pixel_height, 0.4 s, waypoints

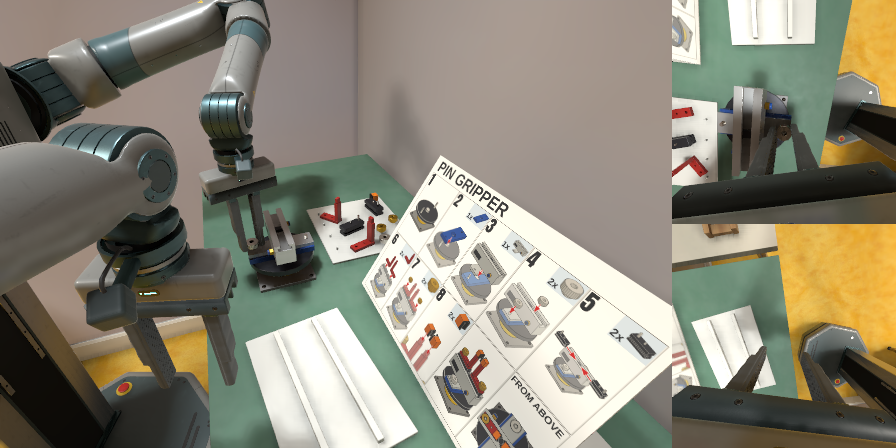R -175 371 257, 0 100 1, -100 0 -3, 64. L -188 428 598, 0 100 0, -84 0 -55, 26. Base. Camera 519, -2 55 84, 100 3 0

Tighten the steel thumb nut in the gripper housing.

R197371148 L251240092500626500475 B500500500
